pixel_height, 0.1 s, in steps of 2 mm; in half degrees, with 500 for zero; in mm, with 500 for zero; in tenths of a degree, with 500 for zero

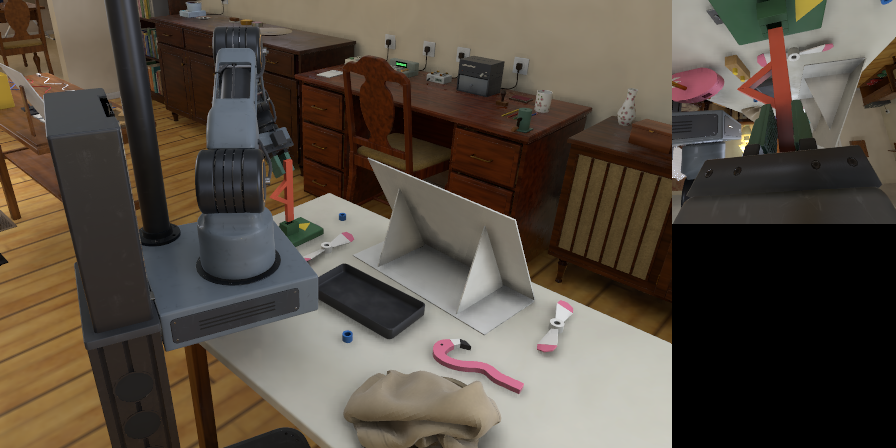R -132 577 1370, 43 80 -43, 70 1 71, 21. Base. Camera 1556, 0 47 88, 100 -1 0

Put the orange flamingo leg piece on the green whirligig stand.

R282170488500500500479 B500500500
